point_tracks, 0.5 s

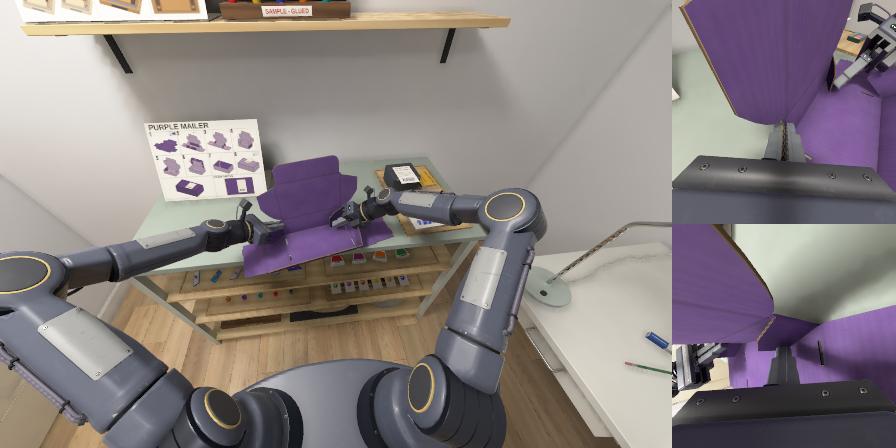R 1 0 818, -74 31 60, 67 35 65, 0. L -197 5 777, 58 -12 81, 73 51 -45, 5. Base. Camera 1471, 0 -68 -74
0: (362.1, 211.9, 0.746)
1: (333.4, 221.9, 0.811)
2: (337.1, 223.8, 0.824)
10: (247.1, 229.2, 0.680)
11: (280.3, 226.2, 0.772)
12: (275.9, 222.5, 0.783)
base: (0.000, 0.000, 0.000)

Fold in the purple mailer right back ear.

0: (376.1, 201.1, 0.669)
1: (347.1, 214.6, 0.749)
2: (351.6, 216.1, 0.760)
10: (248.2, 230.9, 0.685)
11: (280.4, 228.0, 0.778)
12: (276.9, 225.0, 0.787)
